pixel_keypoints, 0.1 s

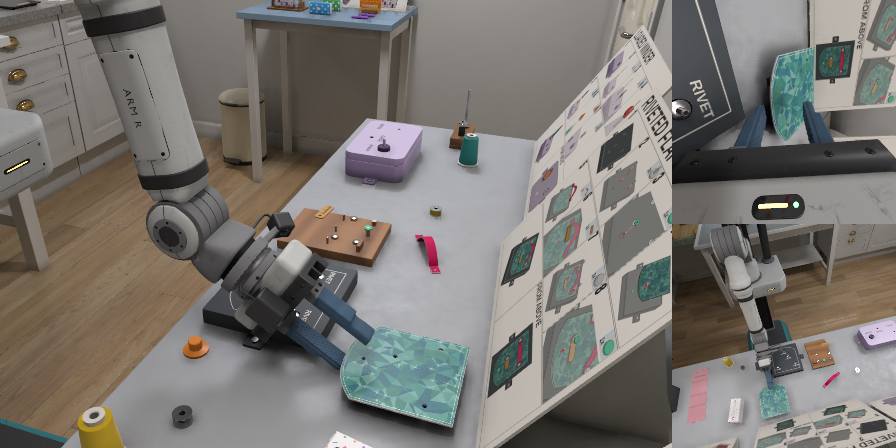R 14 134 648, 79 62 3, 52 -64 -57, 44. Camera 472, 2 -87 -49

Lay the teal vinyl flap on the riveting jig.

R436583497506704497537659497
